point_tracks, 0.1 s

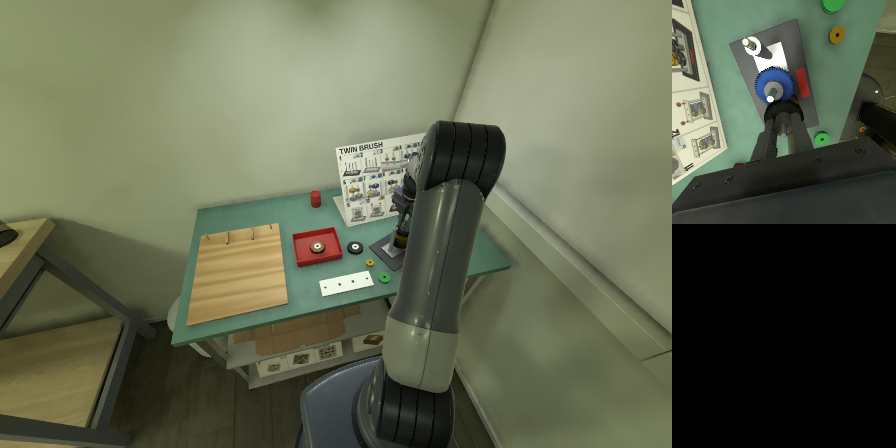R 226 3 829, 0 70 72, 58 58 -57, 23. Base. Head -16 46. Camera 1543, 0 -69 -72
0: (411.8, 195.7, 0.744)
1: (399.1, 220.3, 0.842)
2: (408.7, 227.9, 0.817)
base: (0.000, 0.000, 0.000)
head: (-0.279, 0.802)

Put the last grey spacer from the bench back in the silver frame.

0: (412.0, 195.7, 0.745)
1: (397.7, 218.9, 0.847)
2: (410.6, 229.2, 0.814)
head: (-0.282, 0.801)
